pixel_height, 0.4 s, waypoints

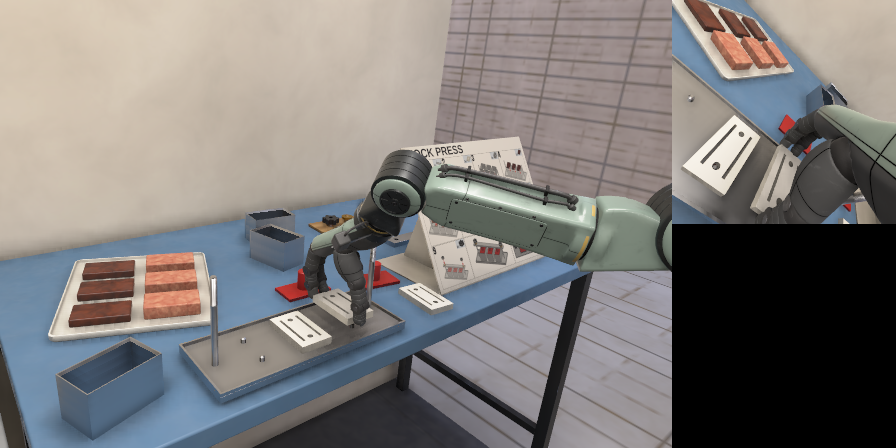R 29 395 739, 10 99 7, -62 0 79, 89, tips 20 3 149, 31 111 150, 8 111 150, -13 52 68. Base. Camera 448, 2 33 94, 100 -6 0

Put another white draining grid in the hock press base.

R337302048500500500485t501516501i500492501m500492500r500500500 B500500500
